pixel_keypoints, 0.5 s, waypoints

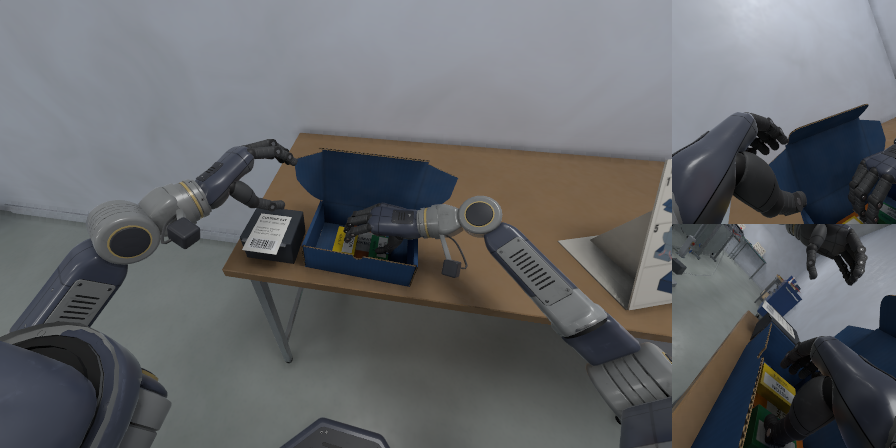R 65 45 589, -41 45 79, -88 -43 -22, 63, tips 14 9 121, 21 87 125, 4 87 126, -13 87 121, -28 89 109. L -94 -74 465, 68 11 73, -25 96 9, 64, tips 15 -7 124, 21 -86 125, 4 -87 126, -13 -87 122, -27 -89 109. Base. Head 13 45. Camera 1309, 0 -70 -71

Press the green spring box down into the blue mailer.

R558497511545544511510519506t503488500i500500500m500500500r500500500l500499501 L359402631419474540435416554t500500500i500500501m500500500r500500500l500500500 B500500500 E499500
